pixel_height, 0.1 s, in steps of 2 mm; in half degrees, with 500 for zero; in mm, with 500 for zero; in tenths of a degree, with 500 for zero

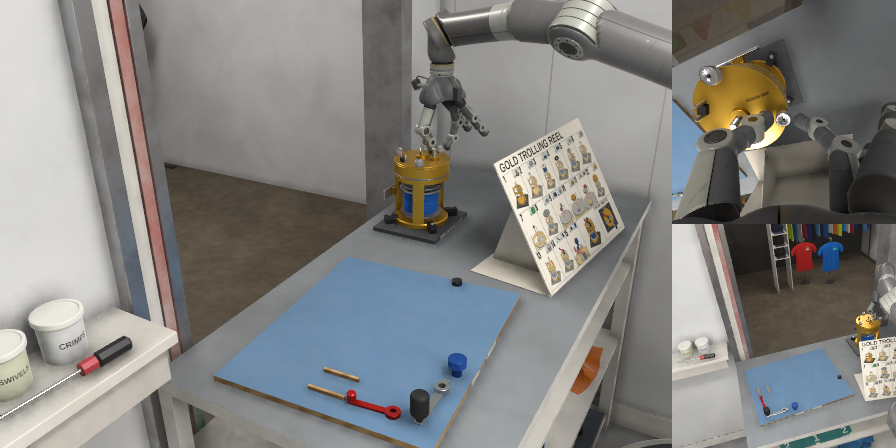R 246 515 1606, 0 100 0, 84 0 55, 27, tips 0 -26 176, 30 123 158, 0 24 178, -30 124 157. Base. Camera 1522, -2 41 91, 100 4 0

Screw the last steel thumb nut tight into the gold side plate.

R439142504499449500499t500500500i500501499m500500500r500500500
